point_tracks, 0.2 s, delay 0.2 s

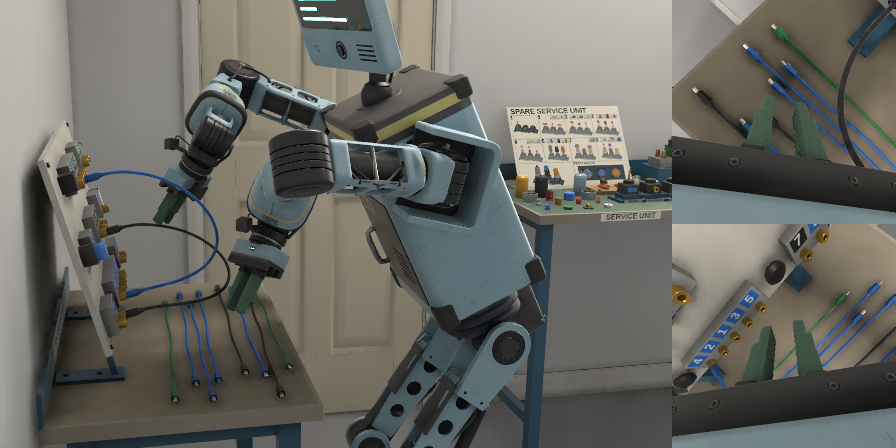R -364 -14 1919, -54 78 30, 37 -10 92, 21. L -184 151 1692, -40 89 -23, -70 -13 70, 21. Base. Camera 674, 1 -97 -23
0: (190.7, 171.0, 1.883)
1: (157.1, 217.4, 1.900)
2: (167.7, 215.7, 1.938)
10: (262.6, 246.5, 1.720)
11: (229.0, 302.1, 1.707)
12: (242.7, 306.3, 1.678)
base: (0.000, 0.000, 0.000)

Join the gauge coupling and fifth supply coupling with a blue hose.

0: (196.4, 202.3, 1.932)
1: (166.8, 243.2, 1.977)
2: (180.9, 240.6, 2.009)
10: (269.7, 267.5, 1.771)
11: (242.9, 323.9, 1.735)
12: (261.2, 326.4, 1.717)
